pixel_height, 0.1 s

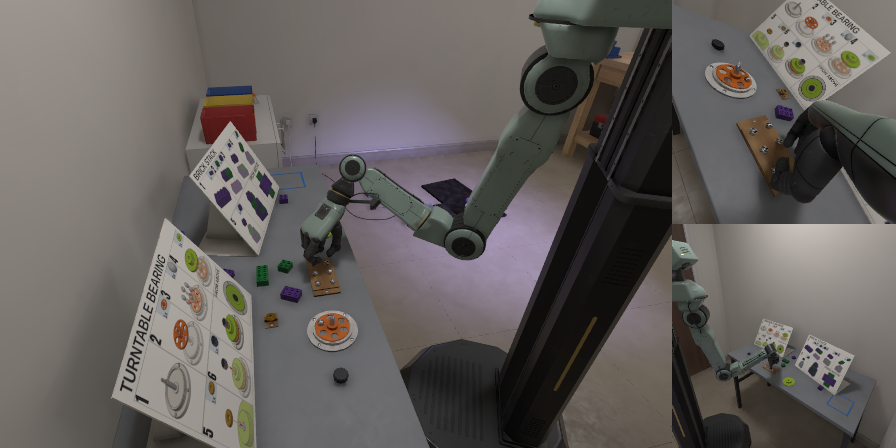R -33 674 820, 0 100 -1, -74 -1 -67, 9, tips 22 36 129, 23 77 131, 8 52 89, -13 49 79. Base. Camera 716, 0 56 83, 100 0 0

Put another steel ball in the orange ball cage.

R323255036501500500501t500500500i500499500m500500500r500500500 B500500500
